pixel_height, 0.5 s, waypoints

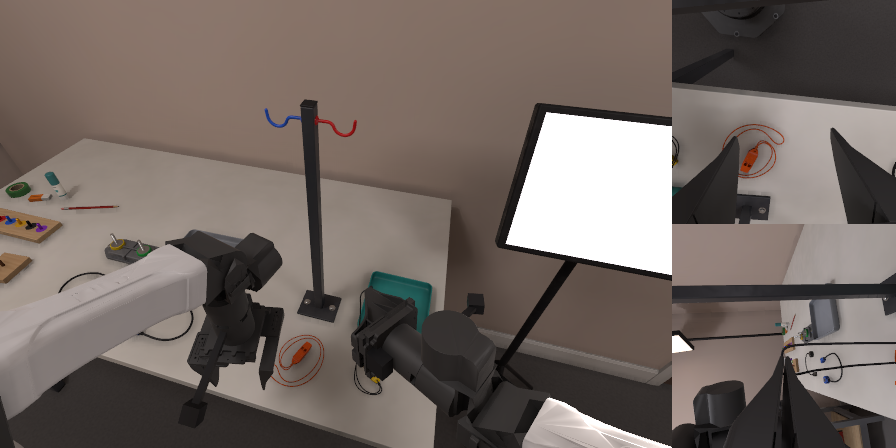R 57 456 336, -63 20 75, 7 98 -20, 1. L -154 566 245, 0 100 3, -100 -1 7, 75. Head 5 42. Camera 713, 0 68 74, 100 0 0

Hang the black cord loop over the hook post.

R379198408535486518499 L239381147500500500500
